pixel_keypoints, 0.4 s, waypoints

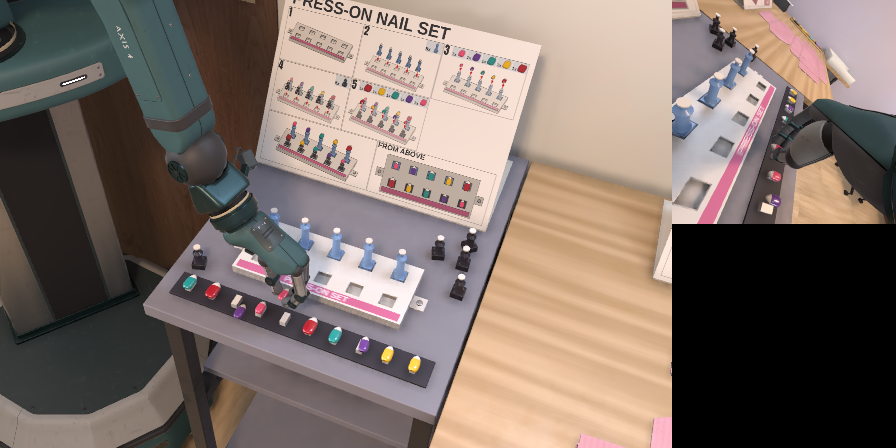R -74 95 1015, -1 69 72, 83 41 -38, 7, tips 15 36 125, 24 57 126, 6 58 126. Base. Camera 828, 2 -70 -72

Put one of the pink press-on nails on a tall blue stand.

R434420533436503532447510535t500506499i499498499m500497499 B500500500
